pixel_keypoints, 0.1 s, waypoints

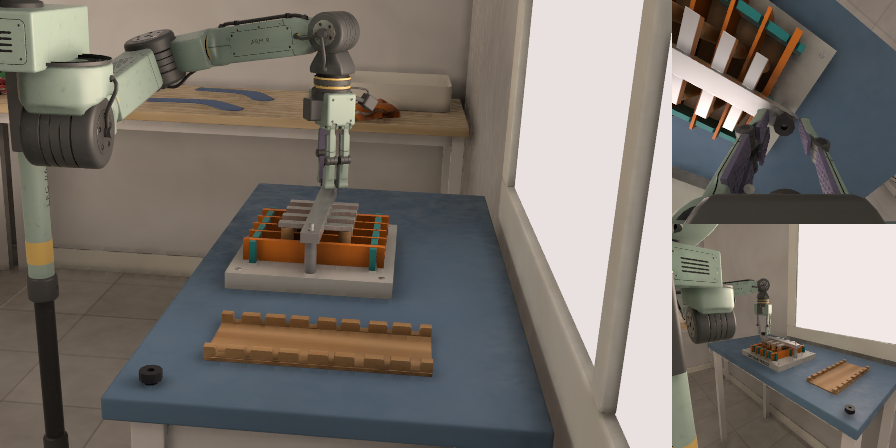R -12 -86 1502, -3 96 29, -43 -27 86, 38. Base. Camera 468, 4 -96 -29

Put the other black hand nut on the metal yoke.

R492305491497414489482402493 B500500500
